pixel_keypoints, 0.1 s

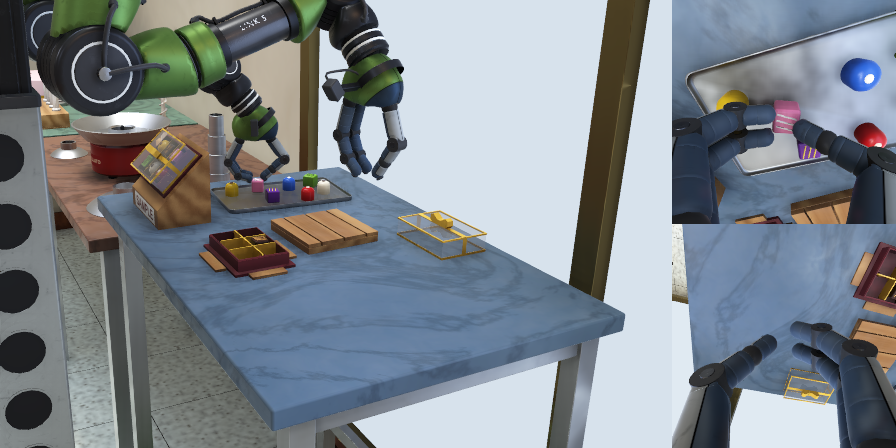R 47 -81 1084, -2 94 34, -75 -24 62, 12, tips 0 -15 145, 12 14 147, -12 14 147. L -161 -88 1584, 0 94 34, 100 -2 7, 14, tips 0 16 129, 12 -15 131, -12 -15 131. Base. Camera 490, 2 -94 -34

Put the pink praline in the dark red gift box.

R536283500540414501524408499t500500500i500500500m500500500 L419331486426420486415419488t500498499i500501499m500502499 B500500500
